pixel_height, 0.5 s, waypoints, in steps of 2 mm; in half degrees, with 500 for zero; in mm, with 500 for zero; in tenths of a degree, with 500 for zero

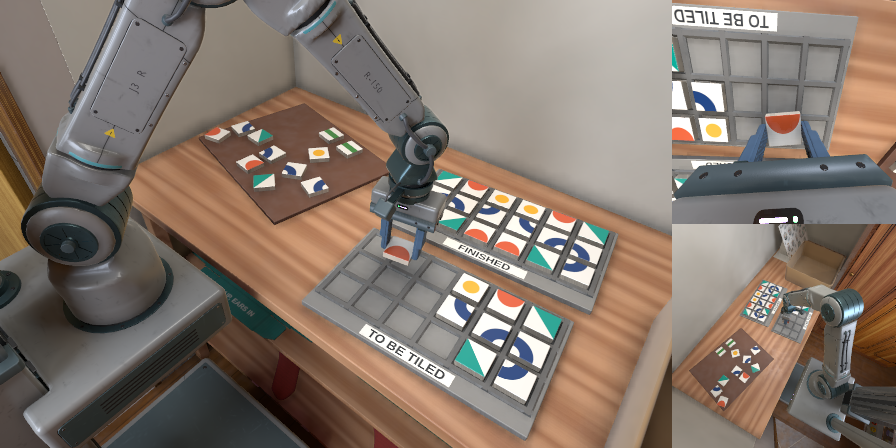R 113 560 559, -1 100 -1, -88 -1 47, 47. Base. Camera 1456, 0 67 74, 100 0 0

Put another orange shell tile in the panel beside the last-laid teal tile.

R432298447500511499490 B500500500
